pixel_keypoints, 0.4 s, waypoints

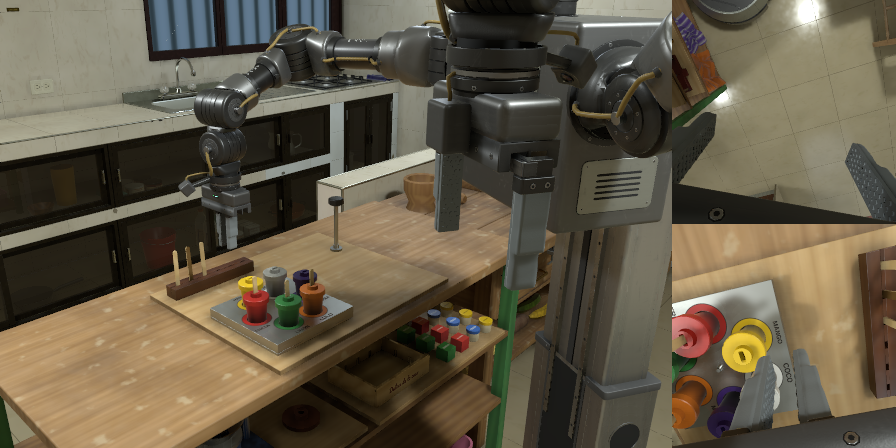R -234 38 1350, -1 94 33, -73 -23 65, 17. L 115 14 498, 0 94 35, 27 33 -90, 110. Base. Camera 677, 0 -94 -35

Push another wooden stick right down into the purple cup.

R361438583369514583361508581 L656299499 B500500500
